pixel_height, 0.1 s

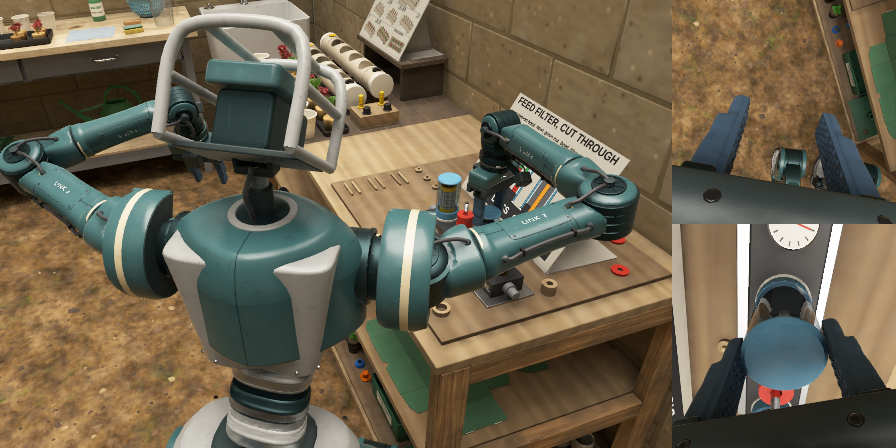R 303 673 1024, -1 100 1, -79 -1 -62, 56. L -309 599 1111, 7 94 33, 98 0 -21, 51. Base. Camera 834, -2 55 83, 100 4 0

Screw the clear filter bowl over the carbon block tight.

R487214161500501500493 L210176235 B500500500
